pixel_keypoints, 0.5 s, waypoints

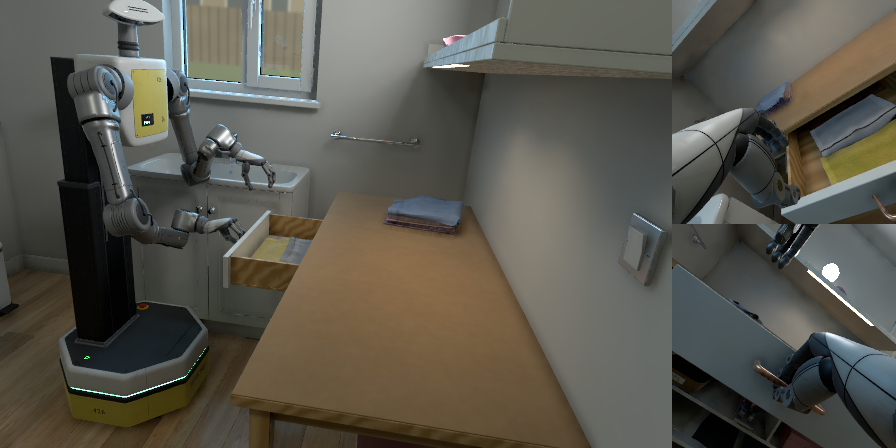R -344 71 1685, 65 75 16, 75 -59 -30, 0, tips 17 41 134, 23 50 132, 7 50 132, -11 53 130. L -292 -148 1746, 18 93 32, -98 17 5, 60, tips 12 -13 134, 25 -89 136, 7 -89 136, -11 -90 131. Base. Camera 1363, 8 -94 -33

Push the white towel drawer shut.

R400491495420529495424525495t507531485i498491496m500498499r500500499 L416396500t500500500i500499500r500501501 B500500500
